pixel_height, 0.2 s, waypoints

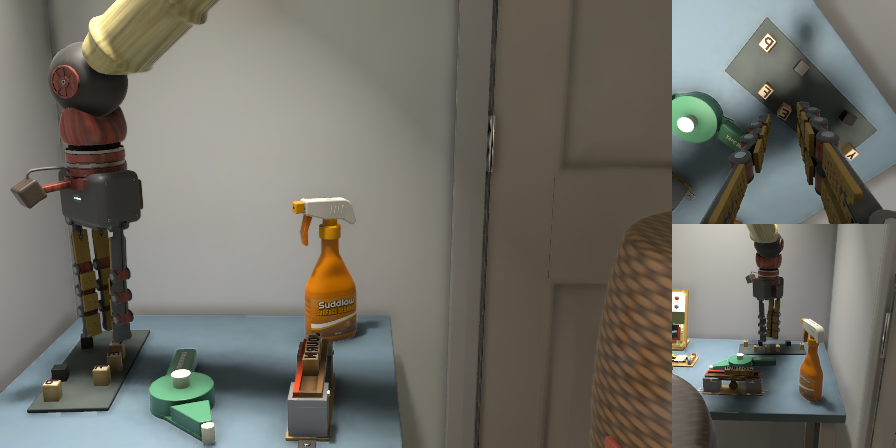R -268 312 805, 1 100 0, -74 1 67, 30. Base. Camera 381, 0 24 97, 100 1 0

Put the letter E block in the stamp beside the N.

R110318070500448500500
